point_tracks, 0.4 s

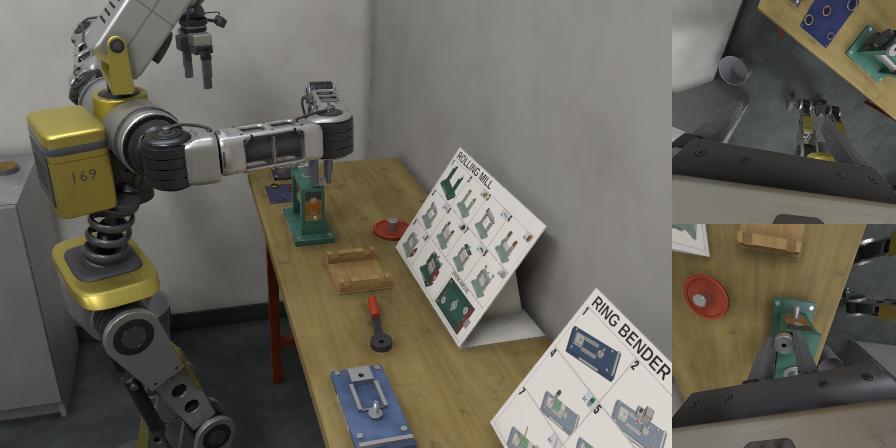R -36 -107 1614, -1 88 47, -83 26 -50, 26. L -356 -376 1730, -1 89 46, 55 39 -74, 110. Base. Camera 815, 1 -89 -46
0: (320.0, 131.2, 1.558)
1: (328.0, 176.3, 1.626)
2: (312.1, 180.6, 1.603)
10: (193.0, 30.0, 1.675)
11: (207.6, 83.4, 1.682)
12: (187.4, 71.8, 1.778)
base: (0.000, 0.000, 0.000)

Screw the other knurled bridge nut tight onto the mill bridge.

0: (320.0, 131.1, 1.558)
1: (327.8, 177.1, 1.621)
2: (312.5, 179.6, 1.607)
10: (193.0, 30.0, 1.675)
11: (207.5, 83.4, 1.682)
12: (187.4, 71.8, 1.778)
